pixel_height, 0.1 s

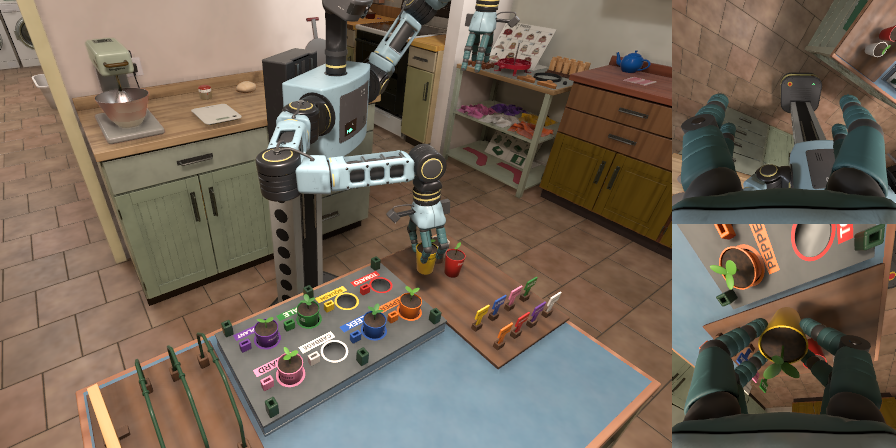R 219 600 765, 12 99 -8, -22 11 97, 31, tips 19 -24 131, 19 24 131, -19 23 131, -19 -23 131. L 409 288 1257, 0 100 0, -46 0 -89, 112, tips 19 66 131, 19 -66 131, -19 -66 131, -19 66 131. Base. Camera 753, 0 57 82, 100 -1 0

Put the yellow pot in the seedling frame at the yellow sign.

R397256147500500501485t499508497i500486496m500487496r500513496 L475061464500500500500 B500500500
